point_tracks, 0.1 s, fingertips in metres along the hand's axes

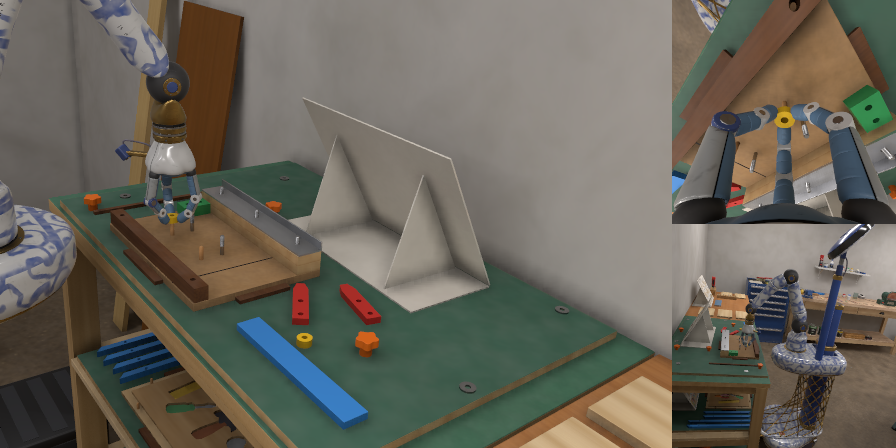R -311 -18 1304, -7 91 40, 60 -29 75, 18, tips 0 -17 146, 15 9 146, -14 8 146. Base. Camera 593, 8 -92 -39
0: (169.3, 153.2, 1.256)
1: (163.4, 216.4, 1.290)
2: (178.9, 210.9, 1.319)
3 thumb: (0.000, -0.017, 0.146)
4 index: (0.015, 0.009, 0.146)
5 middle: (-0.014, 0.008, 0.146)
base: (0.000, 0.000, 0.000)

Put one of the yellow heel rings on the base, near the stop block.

0: (168.6, 156.0, 1.258)
1: (165.8, 217.9, 1.297)
2: (175.2, 214.5, 1.315)
3 thumb: (0.000, -0.010, 0.143)
4 index: (0.004, 0.004, 0.141)
5 middle: (-0.003, 0.004, 0.141)
